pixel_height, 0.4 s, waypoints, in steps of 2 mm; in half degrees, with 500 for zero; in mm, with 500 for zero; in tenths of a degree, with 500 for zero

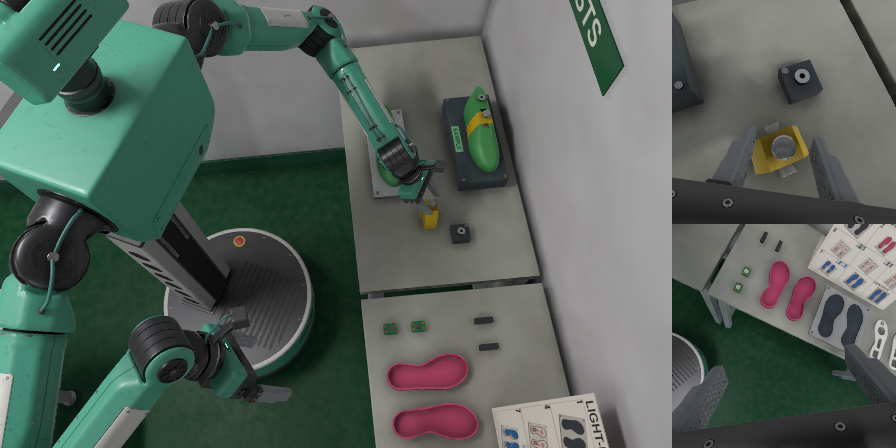R -160 876 122, 53 85 1, 57 -34 -75, 110. L 199 1300 618, 51 83 -24, -43 0 -91, 50. Base. Camera 2203, -5 92 39, 100 5 0

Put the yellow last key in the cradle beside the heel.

R264366663 L431201450500500500460 B500500500
